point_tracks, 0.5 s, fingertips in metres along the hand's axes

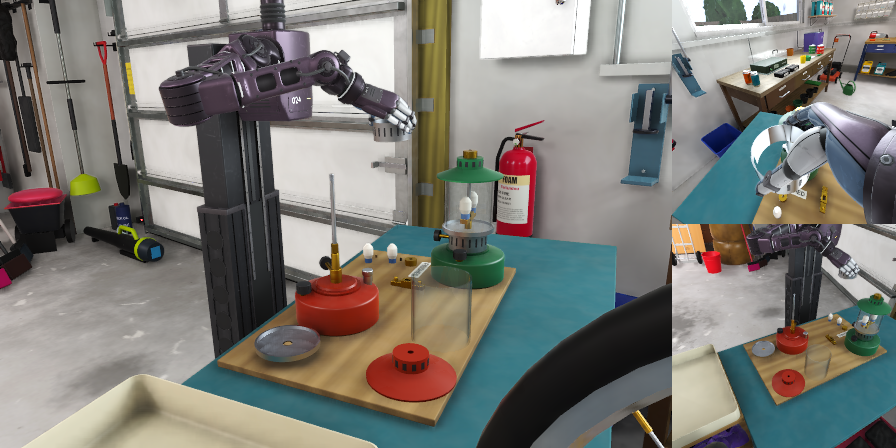R 121 -221 1141, 34 49 80, 90 8 -43, 80, tips 13 -8 104, 18 84 105, 3 85 105, -10 83 102, -23 88 85. Base. Camera 1281, -4 -96 -28
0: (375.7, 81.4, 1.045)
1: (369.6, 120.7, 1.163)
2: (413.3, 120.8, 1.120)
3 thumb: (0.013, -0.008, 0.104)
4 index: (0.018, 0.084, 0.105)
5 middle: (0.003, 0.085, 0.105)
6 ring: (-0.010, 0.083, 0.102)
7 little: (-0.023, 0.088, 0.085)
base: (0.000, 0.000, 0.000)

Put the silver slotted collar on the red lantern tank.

0: (375.1, 81.7, 1.042)
1: (372.3, 121.0, 1.157)
2: (409.5, 121.0, 1.120)
3 thumb: (0.011, 0.008, 0.107)
4 index: (0.017, 0.078, 0.107)
5 middle: (0.003, 0.079, 0.106)
6 ring: (-0.011, 0.080, 0.102)
7 little: (-0.024, 0.089, 0.085)
base: (-0.002, -0.110, 0.000)
